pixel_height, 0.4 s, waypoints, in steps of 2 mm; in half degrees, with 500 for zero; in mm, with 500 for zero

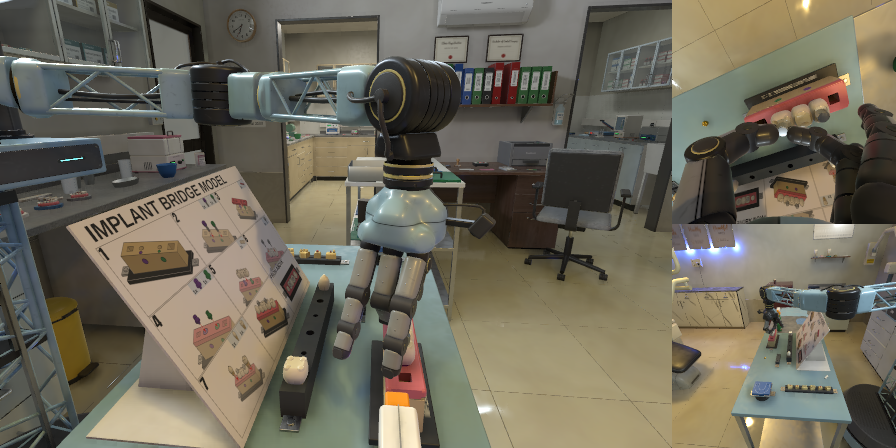R 86 259 432, 0 100 0, -52 -1 -85, 9, tips 0 -19 157, 30 103 172, 0 14 160, -30 106 171. Camera 1224, 0 29 96, 100 1 0

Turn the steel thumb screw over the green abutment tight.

R400312482499566499491t500502500i500500500m500497499r500506495
